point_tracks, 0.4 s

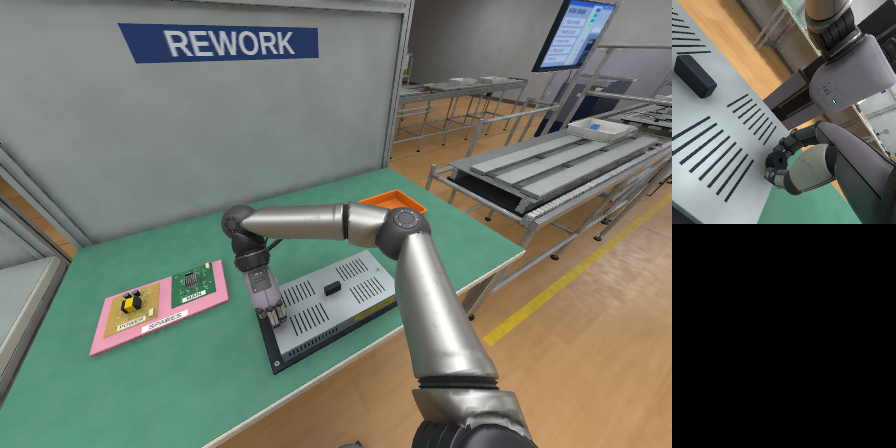R -125 186 470, -1 78 63, 44 56 -70, 18, tips 12 25 104, 20 56 105, 5 55 105, -8 36 47. Base. Camera 1307, 0 -77 -63
0: (264.4, 275.5, 0.395)
1: (273.1, 304.3, 0.484)
2: (277.7, 319.5, 0.457)
3: (0.012, 0.025, 0.104)
4: (0.020, 0.056, 0.105)
5: (0.005, 0.055, 0.105)
6: (-0.008, 0.036, 0.047)
base: (0.000, 0.000, 0.000)

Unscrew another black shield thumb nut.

0: (264.4, 276.4, 0.395)
1: (270.8, 306.1, 0.481)
2: (281.2, 317.9, 0.461)
3: (0.012, 0.023, 0.104)
5: (0.005, 0.056, 0.105)
